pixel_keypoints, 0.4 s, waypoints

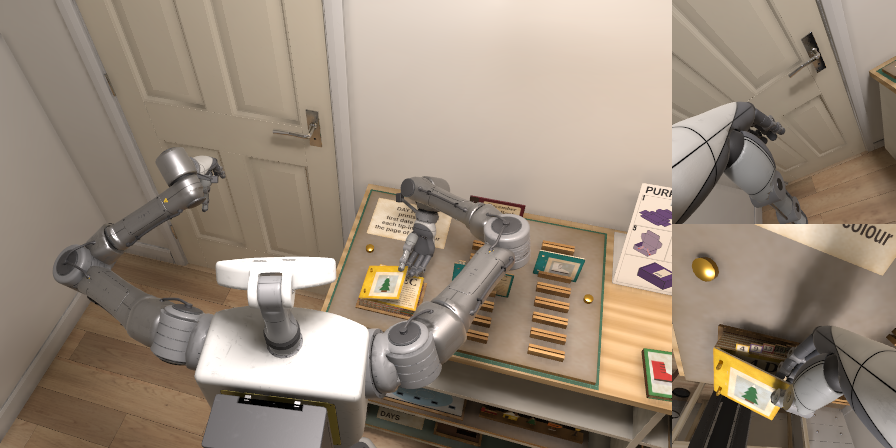R 187 127 1716, -52 78 -37, 36 58 73, 6, tips 17 39 134, 24 63 136, 7 59 136, -11 56 130. L -334 -91 1686, 6 63 78, -15 77 -61, 104, tips 9 10 133, 25 -112 135, 7 -113 135, -11 -113 131. Base. Camera 1523, -6 -63 -78

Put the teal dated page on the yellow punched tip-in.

R596497501574542499577553504t499495500i501504500m500508500r500511502 L367402500 B500500500
